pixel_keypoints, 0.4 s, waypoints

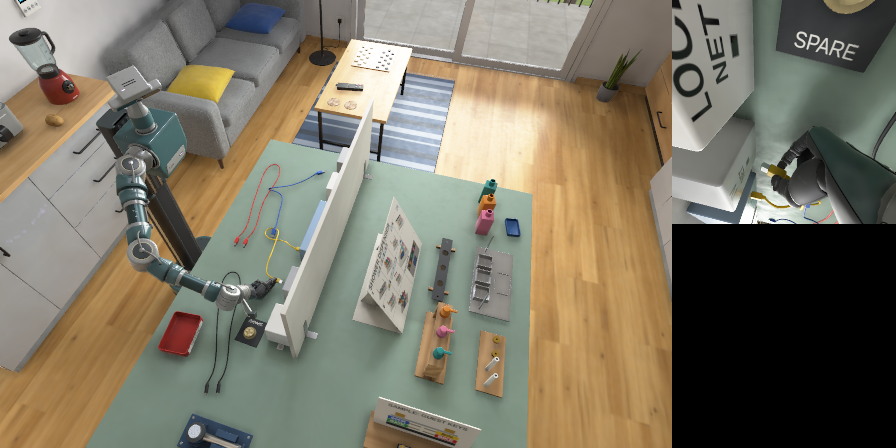R -245 224 1574, 70 -53 49, -13 57 81, 2, tips 17 34 124, 17 57 125, 7 45 62, -10 43 56, -22 42 51. Base. Camera 2289, -1 -60 -80

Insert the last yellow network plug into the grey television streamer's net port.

R416614500440585505440586498t502510497i501490497r500500500l501500501 B500500500
